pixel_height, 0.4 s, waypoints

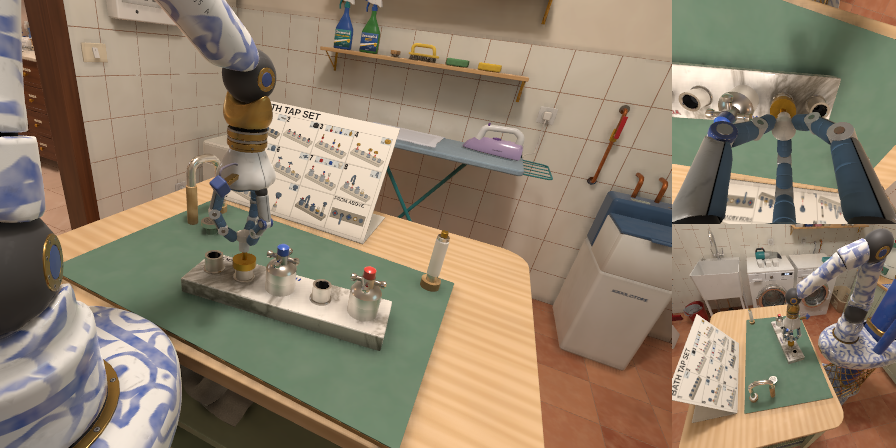R -116 310 559, -1 100 0, -75 0 66, 21, tips 0 -19 146, 16 9 146, -15 9 146. Base. Camera 440, 6 44 90, 99 -13 0

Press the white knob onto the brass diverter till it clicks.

R244241112500500500485t500513494i484490491m514490492
